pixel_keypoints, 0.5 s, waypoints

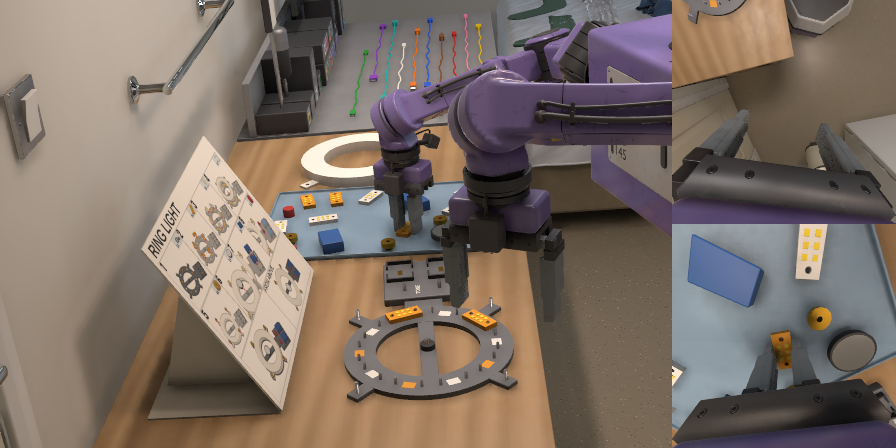R 130 1 2022, 12 90 41, 85 12 -51, 23. L 180 80 1195, 11 90 41, 87 11 -48, 94. Base. Camera 868, -12 -90 -41

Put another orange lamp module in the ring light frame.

R559393480557485479576488481 L660457500 B500500500
